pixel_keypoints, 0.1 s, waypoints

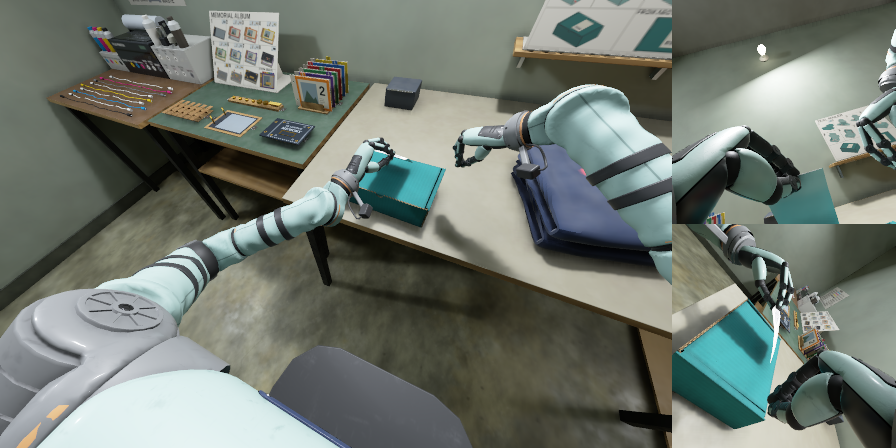R 286 -142 513, 7 36 93, -74 -61 29, 0, tips 12 33 104, 18 40 105, 3 41 105. L 123 -160 518, 82 -22 52, 2 93 37, 0, tips 13 -34 104, 18 -42 105, 4 -46 105. Base. Head 25 45. Camera 1306, -8 -58 -81

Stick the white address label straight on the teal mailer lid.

R651346502627411501619404501t501502499i499499499m500500500 L515400531t501497499i499504498m499500500 B500500500 E497497
